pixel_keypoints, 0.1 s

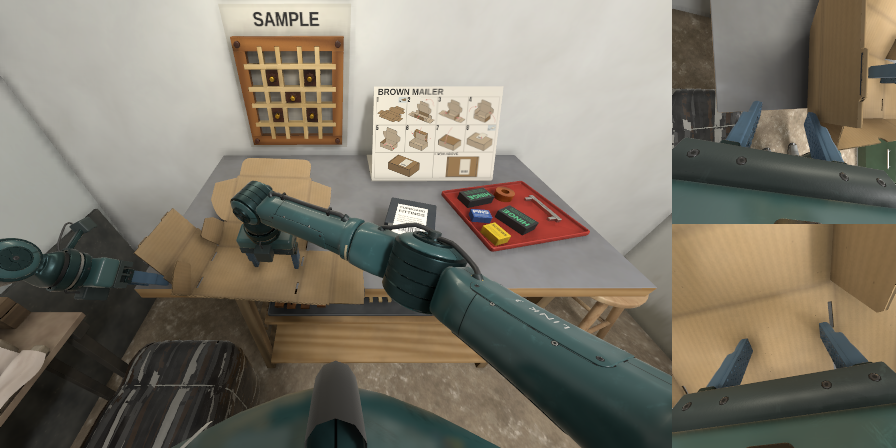R -142 91 625, 1 62 79, 100 4 -4, 86. L -386 119 552, 42 31 86, 91 -10 -41, 55. Base. Head 0 42. Camera 1351, 0 -74 -67

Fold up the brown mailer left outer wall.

R431519520419562515465564515 L262559494341578489317581492 B500500500
